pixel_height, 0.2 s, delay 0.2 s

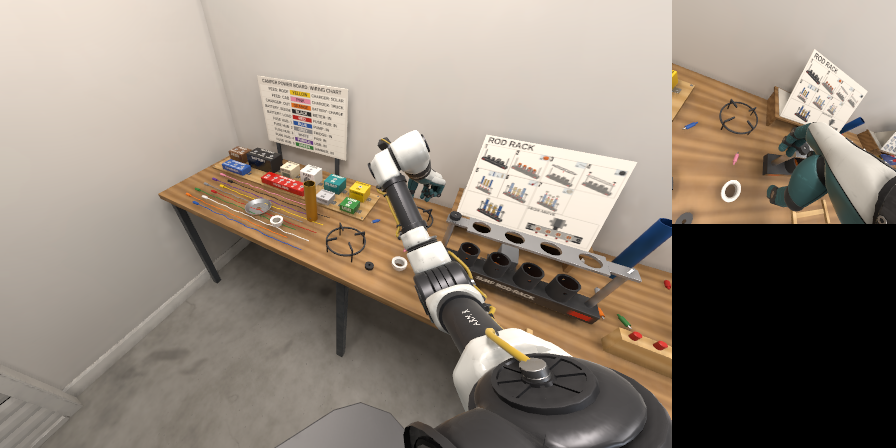R 243 456 612, 0 100 1, 81 -1 59, 51, tips 15 14 125, 24 80 125, 6 80 126, -10 40 66, -22 39 60. Base. Head -28 42. Camera 764, 0 67 74, 100 0 0

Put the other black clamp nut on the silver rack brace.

R416199305500500500501t500499500i500500500r500500500l500500499 B484502529
